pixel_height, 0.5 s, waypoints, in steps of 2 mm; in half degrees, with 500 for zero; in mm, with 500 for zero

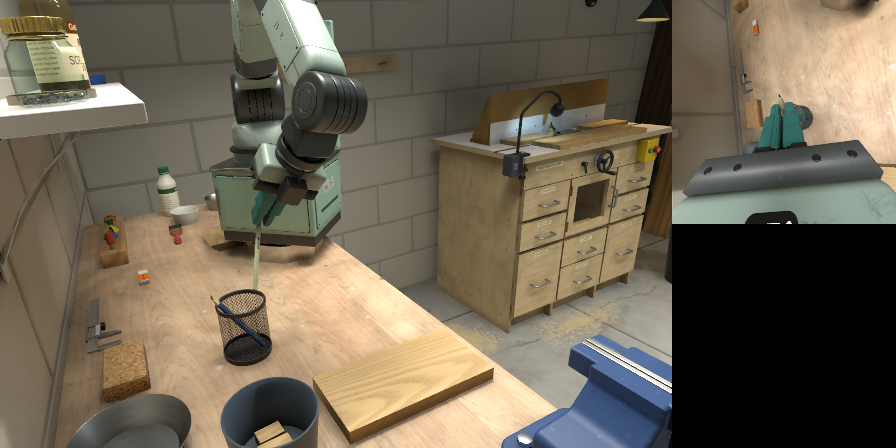R -130 226 656, -53 76 38, 83 36 43, 7. Camera 1343, -2 35 93, 100 7 0

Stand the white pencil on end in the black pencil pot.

R223210564549452500493
